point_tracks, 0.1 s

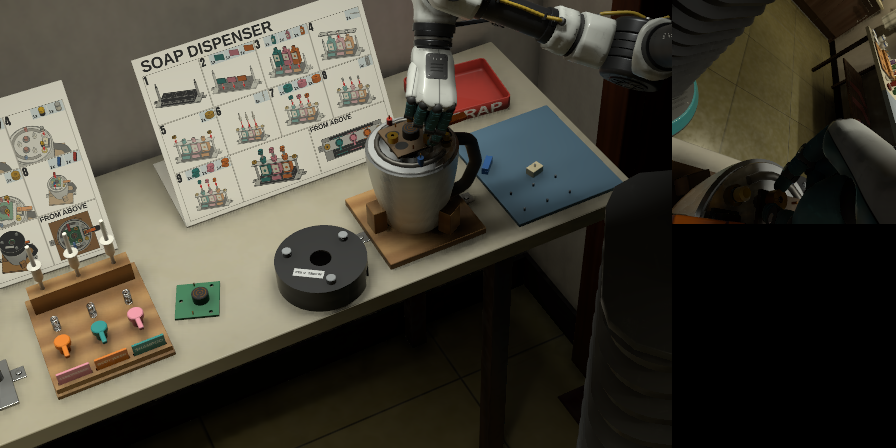R 149 -142 1770, -14 72 68, 8 70 -71, 3, tips 16 34 124, 16 60 125, 7 44 64, -10 41 57, -21 40 52. Base. Camera 2150, -7 -71 -70
0: (445.4, 71.5, 1.688)
1: (428.5, 128.3, 1.779)
2: (430.6, 137.6, 1.762)
3: (0.016, 0.034, 0.124)
4: (0.016, 0.060, 0.125)
5: (0.007, 0.044, 0.064)
6: (-0.010, 0.041, 0.057)
7: (-0.021, 0.040, 0.052)
base: (0.000, 0.000, 0.000)

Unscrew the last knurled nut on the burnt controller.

0: (444.1, 72.6, 1.685)
1: (428.2, 128.4, 1.777)
2: (428.9, 138.2, 1.760)
3: (0.017, 0.032, 0.124)
4: (0.016, 0.062, 0.125)
5: (0.007, 0.044, 0.065)
6: (-0.010, 0.041, 0.058)
